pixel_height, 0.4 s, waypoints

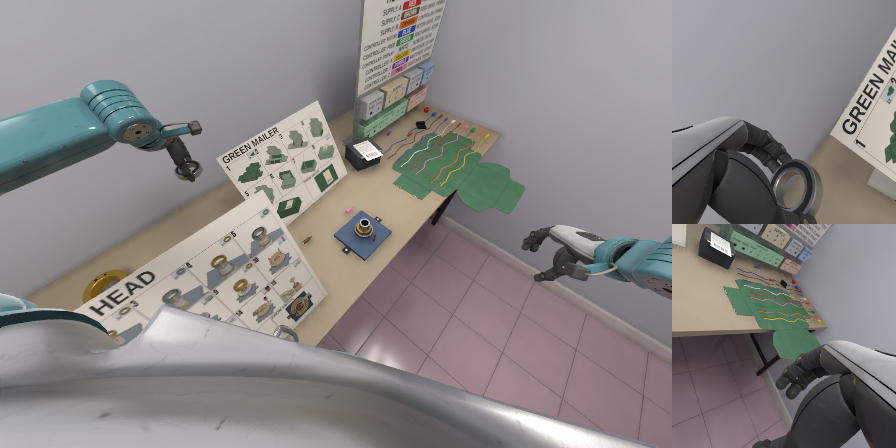R 435 444 215, 0 100 0, 24 0 97, 57, tips 15 11 124, 24 83 125, 6 83 125. L -374 379 440, 0 100 1, 51 1 -86, 55, tips 16 -13 125, 24 -83 126, 6 -83 125. Base. Head 14 55. Camera 666, 0 82 58, 100 0 0

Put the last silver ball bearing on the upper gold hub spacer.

R535260222500500500501t500500500i500501500m500501500 L211166304499493499485t501487499i499506500m500507499 B500500500
